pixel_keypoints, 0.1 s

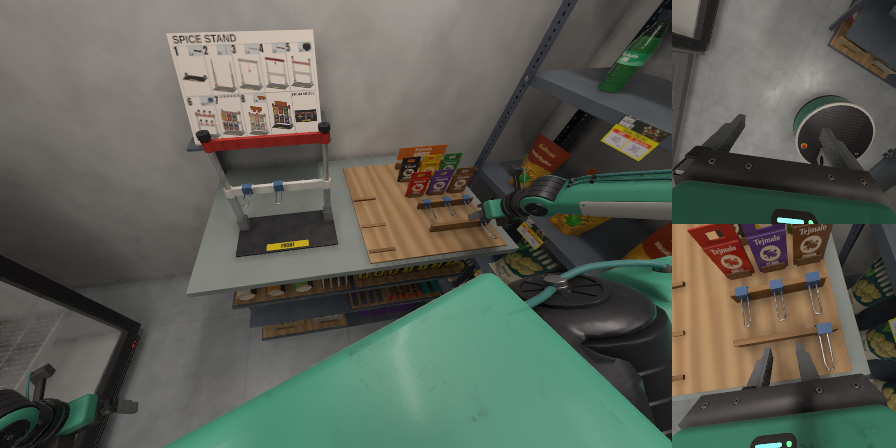R 448 -25 705, -8 17 98, 99 -11 10, 34. L -521 442 496, 0 66 75, 90 -32 29, 110. Base. Head -26 49. Camera 1488, 0 -66 -75

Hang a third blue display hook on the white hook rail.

R690479512648493510663490510 L214796500 E501500
